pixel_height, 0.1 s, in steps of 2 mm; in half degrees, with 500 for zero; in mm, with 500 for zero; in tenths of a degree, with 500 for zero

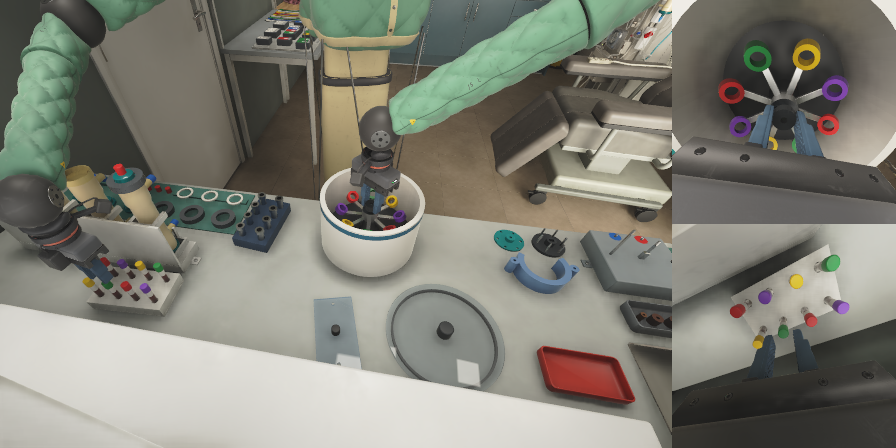R -499 549 379, 1 100 0, 95 -1 -32, 26. L 92 526 577, 0 100 0, -68 0 73, 29. Base. Camera 1429, 0 72 70, 100 -1 0

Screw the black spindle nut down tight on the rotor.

R098274440 L370204452500536499471 B500500500
